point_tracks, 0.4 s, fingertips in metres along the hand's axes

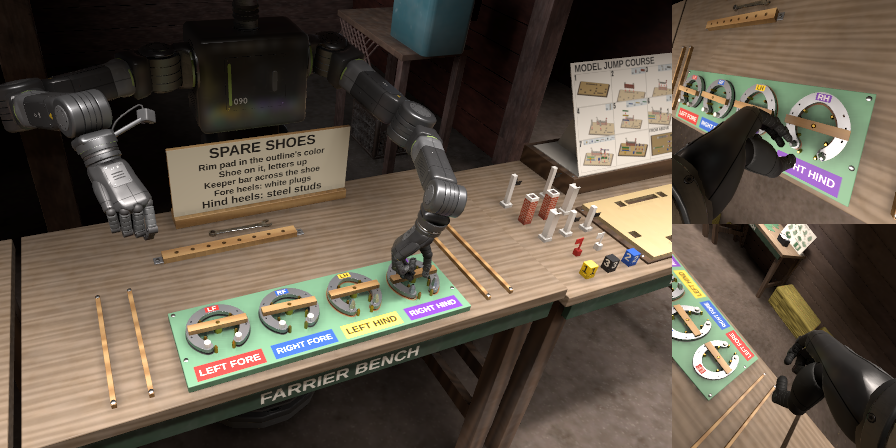R -347 17 988, -7 80 59, 69 46 -55, 10, tips 17 29 106, 17 65 108, 7 43 74, -10 40 66, -22 39 59. L 187 112 1284, 29 83 47, 91 -9 -41, 18, tips 15 -30 125, 24 -64 126, 6 -63 125, -10 -41 66, -22 -39 59. Base. Camera 920, 7 -81 -59
0: (128.3, 174.6, 0.917)
1: (134.3, 228.8, 0.996)
2: (142.7, 236.7, 0.980)
3 thumb: (0.017, 0.029, 0.106)
4 index: (0.017, 0.065, 0.108)
5 middle: (0.007, 0.043, 0.074)
6 ring: (-0.010, 0.040, 0.066)
7 little: (-0.022, 0.039, 0.059)
10: (404.4, 228.3, 1.227)
11: (424.6, 271.2, 1.276)
12: (408.6, 272.1, 1.292)
13 thumb: (0.015, -0.030, 0.125)
14 index: (0.024, -0.064, 0.126)
15 middle: (0.006, -0.063, 0.125)
16 ring: (-0.010, -0.041, 0.066)
17 little: (-0.022, -0.039, 0.059)
base: (0.000, 0.000, 0.000)

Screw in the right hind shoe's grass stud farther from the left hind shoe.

0: (128.7, 174.3, 0.918)
1: (134.6, 228.5, 0.997)
2: (143.0, 236.4, 0.980)
6 ring: (-0.010, 0.041, 0.066)
7 little: (-0.021, 0.039, 0.059)
10: (415.3, 231.8, 1.210)
11: (433.1, 264.7, 1.288)
12: (418.0, 271.4, 1.287)
16 ring: (-0.010, -0.040, 0.065)
17 little: (-0.021, -0.039, 0.059)
